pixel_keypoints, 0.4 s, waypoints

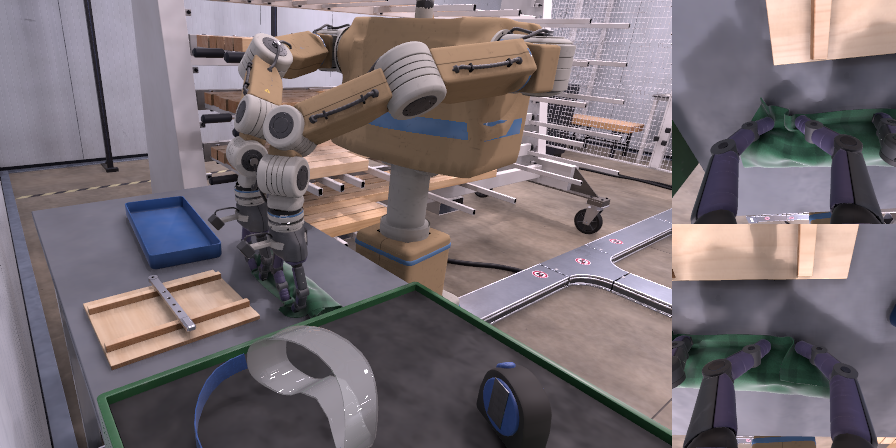R -160 90 940, 1 91 41, -56 -33 76, 28, tips 0 -24 146, 0 21 147. L -83 137 834, 0 91 41, -56 -34 76, 24, tips 0 21 147, 0 -19 146. Base. Camera 459, 5 -93 -37

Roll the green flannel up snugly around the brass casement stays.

R416486502425572506416560500t500500500i500492500 L451524500449606497460620502t500501499i500506500 B500500500
